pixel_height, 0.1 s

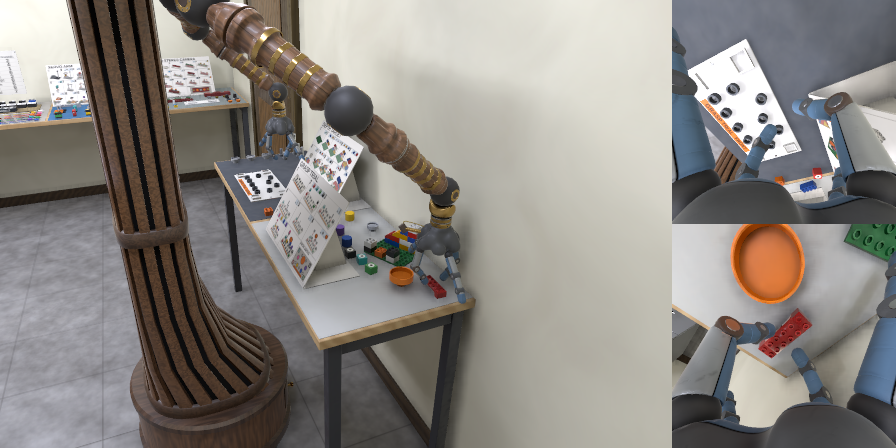R 297 821 1263, -1 100 0, 94 1 35, 41, tips 0 -30 178, 145 0 158, 0 30 179, -145 0 158. L -250 745 2166, 0 100 0, 71 0 71, 40, tips 0 30 179, 146 0 157, 0 -30 178, -146 0 157. Base. Camera 864, 0 45 89, 100 0 0

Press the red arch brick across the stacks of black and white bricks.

R433280030500500500494t500503501i500500500m500495500r500500500 L280154119500500500501t500500500i499500500m500500500r500500501 B500500500
